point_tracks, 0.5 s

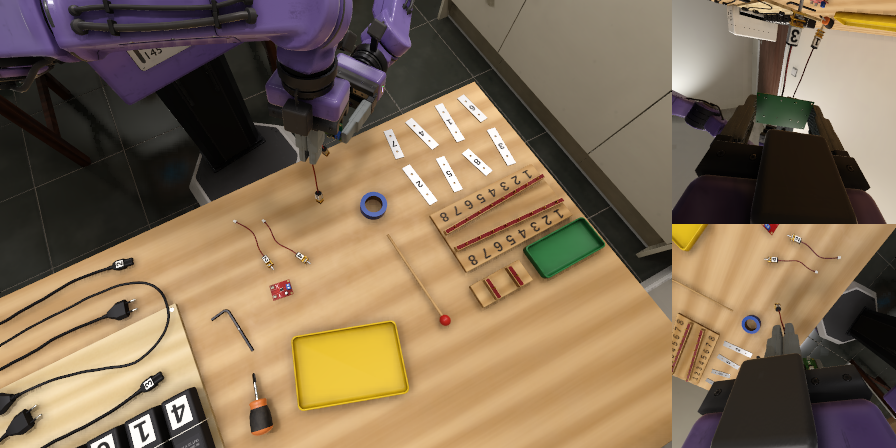R -39 -111 504, -4 50 87, -94 -31 13, 5. L -17 -171 553, -52 81 -26, 85 49 -20, 74. Camera 634, -3 -33 -95
0: (307.1, 82.6, 0.400)
1: (317.3, 152.7, 0.503)
2: (302.0, 148.1, 0.506)
10: (361.0, 72.0, 0.585)
11: (348.9, 133.4, 0.544)
12: (301.7, 109.6, 0.562)

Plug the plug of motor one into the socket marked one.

0: (319.3, 65.5, 0.410)
1: (323.0, 138.1, 0.512)
2: (309.8, 131.3, 0.517)
10: (360.3, 72.4, 0.584)
11: (345.7, 132.6, 0.544)
12: (303.4, 111.3, 0.561)
